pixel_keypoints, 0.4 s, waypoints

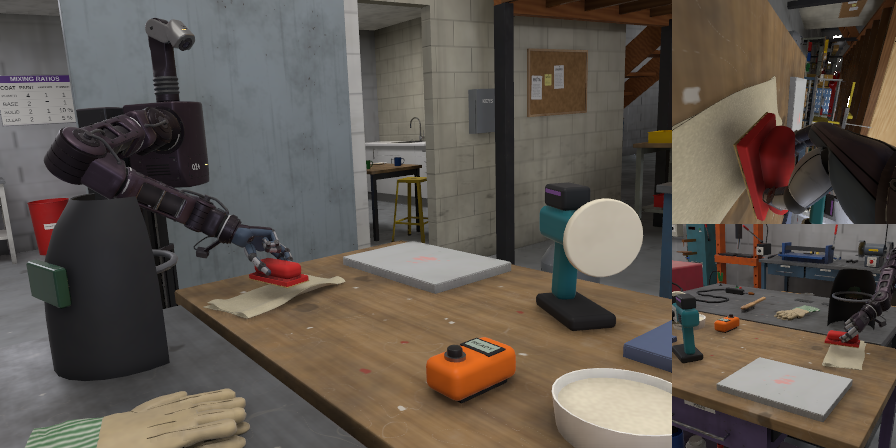R -128 94 1166, 60 70 -39, 68 -18 71, 41, tips 12 13 104, 20 69 106, 6 66 105, -8 36 47, -18 35 43. Camera 363, -6 -98 -18

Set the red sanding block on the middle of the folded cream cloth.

R409508518430570525446562515t504537487i498477495m499479493r500499500l500500500
